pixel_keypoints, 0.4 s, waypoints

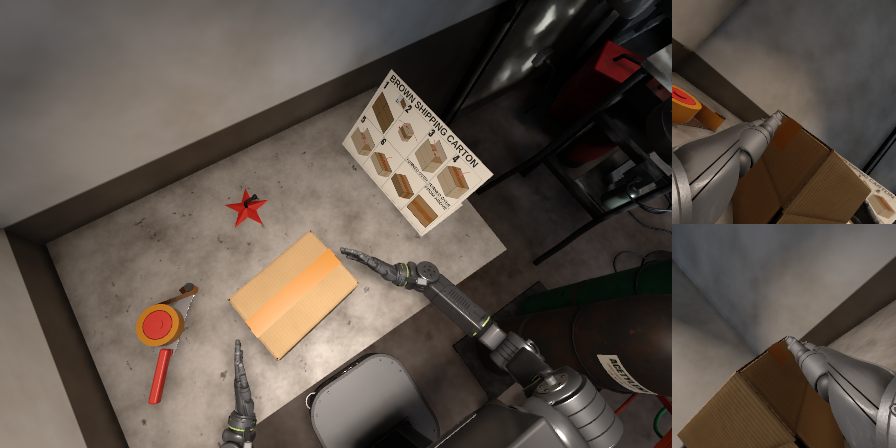R 53 150 940, -83 49 -28, -52 -85 8, 25, tips 46 87 63, 23 120 81, 4 129 86, -15 121 82, -34 103 72. L -167 341 850, 72 -63 29, 67 75 -2, 25, tips 47 -87 63, 22 -121 81, 4 -129 86, -15 -122 82, -34 -103 72. Base. Camera 1821, 8 -34 -94

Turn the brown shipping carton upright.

R547560490514604490508586489t499500500m500500500r500500500l501500500 L404749514450705513437681513t500500500i500500500m500500500r500500500l501500500 B500500500
